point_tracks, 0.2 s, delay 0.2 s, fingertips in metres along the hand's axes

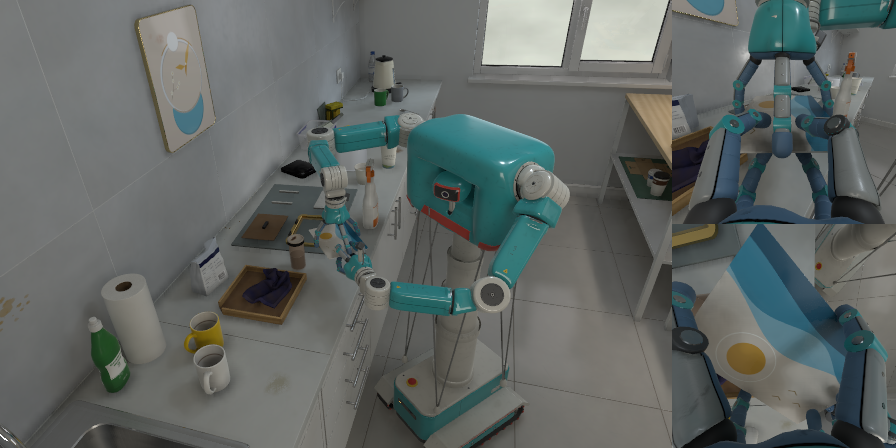R 2 48 1509, 4 85 53, 38 47 -79, 126, tips 0 -97 106, 73 0 122, 0 99 106, -66 0 123. L 31 82 1455, -37 -48 79, 63 -76 -17, 40, tips 0 26 123, 28 0 123, 0 -28 123, -28 0 123. Base. Camera 1852, -5 -85 -53
0: (334.2, 204.9, 1.446)
1: (327.0, 227.0, 1.567)
2: (345.0, 250.3, 1.451)
3 thumb: (0.000, -0.097, 0.106)
4 index: (0.073, 0.000, 0.122)
5 middle: (0.000, 0.099, 0.106)
6 ring: (-0.066, 0.000, 0.123)
10: (361.6, 272.6, 1.360)
11: (351.4, 242.7, 1.450)
12: (338.9, 257.6, 1.460)
13 thumb: (0.000, 0.026, 0.123)
14 index: (0.028, 0.000, 0.123)
15 middle: (0.000, -0.028, 0.123)
16 ring: (-0.028, 0.000, 0.123)
base: (0.000, 0.000, 0.000)

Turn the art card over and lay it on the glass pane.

0: (334.3, 204.9, 1.445)
1: (327.1, 227.0, 1.566)
2: (345.0, 250.3, 1.451)
3 thumb: (0.000, -0.098, 0.105)
4 index: (0.058, 0.000, 0.126)
5 middle: (0.000, 0.098, 0.106)
6 ring: (-0.050, 0.000, 0.126)
10: (361.6, 272.7, 1.360)
11: (349.9, 244.6, 1.451)
12: (340.3, 256.0, 1.459)
13 thumb: (0.000, 0.018, 0.123)
14 index: (0.020, 0.000, 0.123)
15 middle: (0.000, -0.021, 0.123)
16 ring: (-0.020, 0.000, 0.123)
